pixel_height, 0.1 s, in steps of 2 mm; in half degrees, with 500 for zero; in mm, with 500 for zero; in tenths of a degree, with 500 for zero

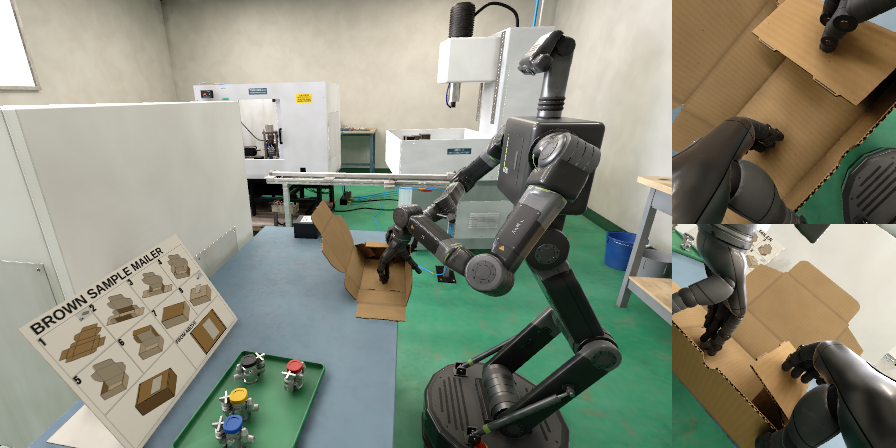R 232 529 1195, -39 91 -11, -90 -41 -17, 78, tips 17 2 125, 21 95 125, 4 94 125, -12 94 122, -28 95 107. L 210 568 1046, 40 91 -11, 83 -41 -38, 96, tips 15 13 123, 21 -106 124, 4 -105 125, -13 -107 122, -28 -104 102. Base. Camera 1409, -1 34 94, 100 2 0

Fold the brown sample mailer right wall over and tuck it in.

R400245438500500499485t496505500i499496500m500500500r500500500l500500500 L402277414499501494500t500499500i500500500m502480496r500499500l500500500 B500500500
